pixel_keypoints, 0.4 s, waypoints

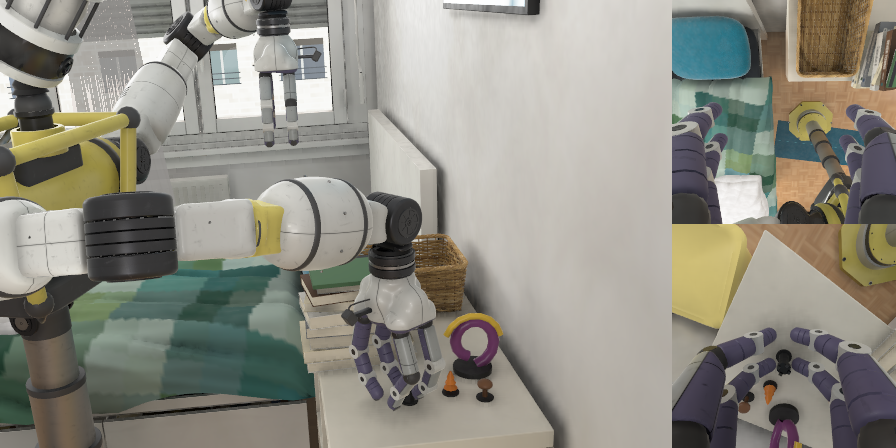R 115 310 1385, 6 95 30, -62 -20 76, 21, tips 29 -24 234, 29 23 233, -29 26 234, -29 -28 234. L -140 -245 1892, 6 95 30, 6 30 -95, 202, tips 29 117 235, 29 -117 234, -29 -117 234, -29 117 234. Camera 763, -6 -95 -30

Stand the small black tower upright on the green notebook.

R557638494566730496553719493t500501500i500498500m500494499r500506499 L441288500
